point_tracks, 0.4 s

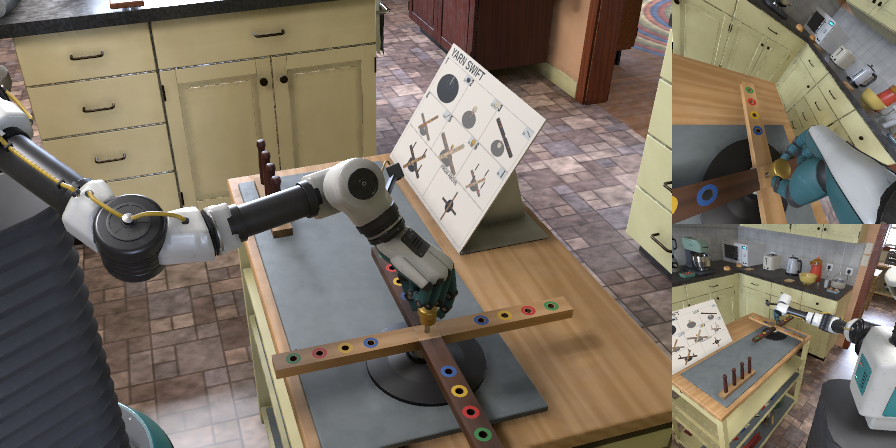R 135 124 1106, 5 84 54, 89 21 -41, 11, tips 16 32 124, 15 70 125, 7 45 63, -10 43 56, -22 42 51. Base. Camera 841, -3 -83 -55
0: (426.5, 239.2, 1.041)
1: (415.6, 302.6, 1.112)
2: (434.7, 307.7, 1.100)
3: (0.016, 0.032, 0.124)
4: (0.015, 0.070, 0.125)
5: (0.007, 0.045, 0.063)
6: (-0.010, 0.043, 0.056)
7: (-0.022, 0.042, 0.051)
base: (0.000, 0.000, 0.000)

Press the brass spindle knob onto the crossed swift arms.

0: (425.1, 247.3, 1.051)
1: (418.3, 310.7, 1.120)
2: (430.7, 314.0, 1.112)
3: (0.018, 0.064, 0.110)
4: (0.020, 0.036, 0.111)
5: (0.007, 0.044, 0.063)
7: (-0.021, 0.042, 0.051)
